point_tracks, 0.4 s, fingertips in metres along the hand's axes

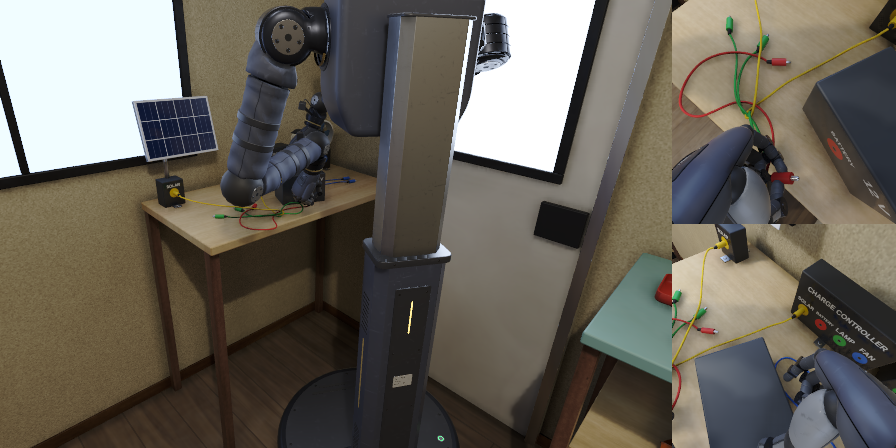R -116 -203 1483, 17 98 -6, -87 18 46, 50, tips 15 2 125, 16 91 126, 6 43 74, -10 40 66, -22 39 59. L -73 -78 1367, 37 48 80, 80 -60 -2, 0, tips 9 -38 105, 19 -56 108, 7 -45 63, -10 -43 56, -22 -42 51. Base. Camera 1319, 3 -92 -40
0: (296.0, 130.8, 1.491)
1: (310.1, 162.0, 1.467)
2: (293.2, 166.8, 1.499)
3 thumb: (0.015, 0.002, 0.125)
4 index: (0.016, 0.091, 0.126)
5 middle: (0.006, 0.043, 0.074)
6 ring: (-0.010, 0.040, 0.066)
7 little: (-0.022, 0.039, 0.059)
10: (295.6, 177.5, 1.271)
11: (314.7, 196.7, 1.366)
12: (309.7, 200.4, 1.367)
13 thumb: (0.009, -0.038, 0.105)
14 index: (0.019, -0.056, 0.108)
15 middle: (0.007, -0.045, 0.063)
16 ring: (-0.010, -0.043, 0.056)
17 little: (-0.022, -0.042, 0.051)
base: (0.000, 0.000, 0.000)

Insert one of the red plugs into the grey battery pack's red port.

0: (295.9, 130.9, 1.491)
1: (310.0, 162.0, 1.468)
2: (293.1, 166.9, 1.500)
3 thumb: (0.015, 0.002, 0.124)
4 index: (0.015, 0.091, 0.125)
6 ring: (-0.010, 0.040, 0.065)
7 little: (-0.021, 0.039, 0.060)
10: (295.4, 178.3, 1.267)
11: (314.6, 197.1, 1.363)
12: (309.5, 200.7, 1.364)
13 thumb: (0.021, -0.063, 0.086)
14 index: (0.026, -0.028, 0.085)
16 ring: (-0.011, -0.043, 0.055)
